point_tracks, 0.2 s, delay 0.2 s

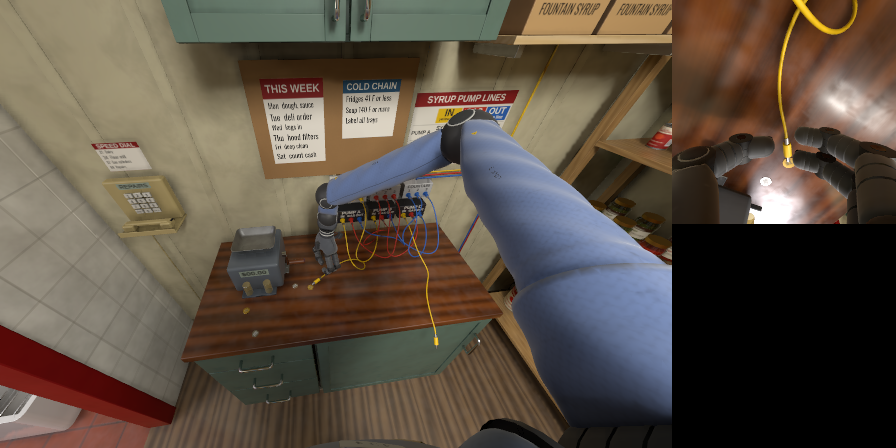R -51 187 980, -8 83 55, 59 49 -64, 21, tips 0 -22 158, 15 21 160, -15 21 160. Base. Camera 1742, 0 -76 -65
0: (324.8, 244.5, 0.914)
1: (320.7, 263.0, 0.993)
2: (325.9, 268.7, 0.967)
3: (0.000, -0.022, 0.158)
4: (0.015, 0.021, 0.160)
5: (-0.015, 0.021, 0.160)
base: (0.000, 0.000, 0.000)

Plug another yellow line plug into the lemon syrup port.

0: (322.3, 252.1, 0.927)
1: (318.5, 270.1, 1.005)
2: (324.2, 275.7, 0.979)
3: (0.000, -0.023, 0.159)
4: (0.015, 0.022, 0.160)
5: (-0.015, 0.022, 0.160)
